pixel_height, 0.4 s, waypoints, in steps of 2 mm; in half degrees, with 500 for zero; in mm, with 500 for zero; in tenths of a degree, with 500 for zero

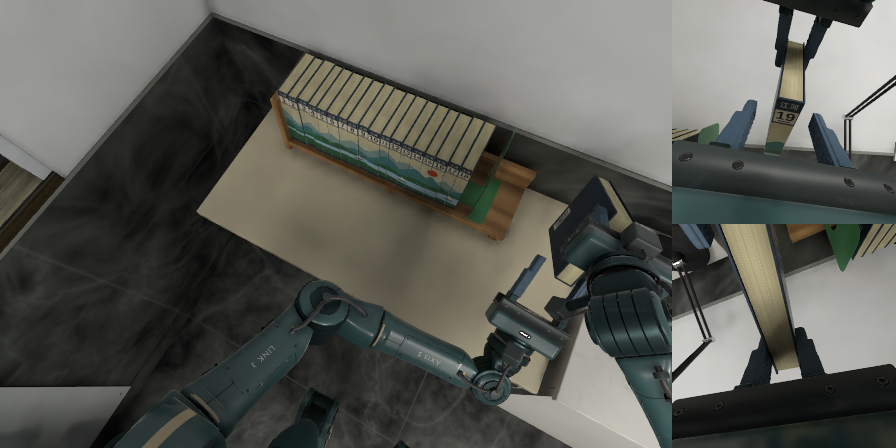R 354 538 211, 41 54 74, -84 -9 53, 27. L 310 625 160, 52 -44 74, 84 10 -53, 62. Base. Camera 1695, -6 92 38, 100 7 0

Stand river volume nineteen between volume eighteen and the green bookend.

R611222580501500500473 L566262540500500500500 B500500500
